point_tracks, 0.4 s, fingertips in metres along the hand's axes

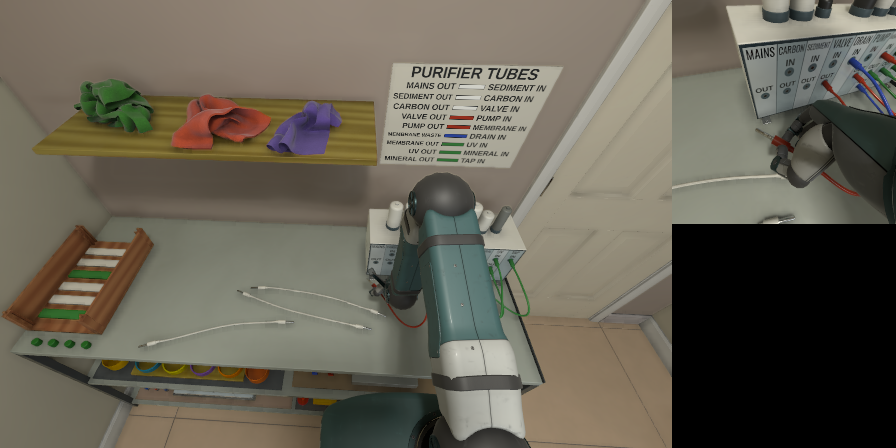R 128 219 1003, -53 42 74, 68 -31 66, 0, tips 18 37 105, 18 59 107, 6 45 63. Base. Head 2 48. Camera 1794, 0 -67 -74
0: (398.4, 278.7, 0.915)
1: (371.8, 290.3, 0.996)
2: (375.4, 287.5, 1.010)
3 thumb: (0.018, 0.037, 0.105)
4 index: (0.018, 0.059, 0.107)
5 middle: (0.006, 0.045, 0.063)
base: (0.000, 0.000, 0.000)
head: (0.036, 0.839)

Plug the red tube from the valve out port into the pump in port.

0: (431.4, 273.1, 0.889)
1: (400.3, 280.3, 0.977)
2: (404.6, 280.0, 0.988)
3 thumb: (0.021, 0.057, 0.092)
4 index: (0.023, 0.039, 0.094)
5 middle: (0.006, 0.044, 0.064)
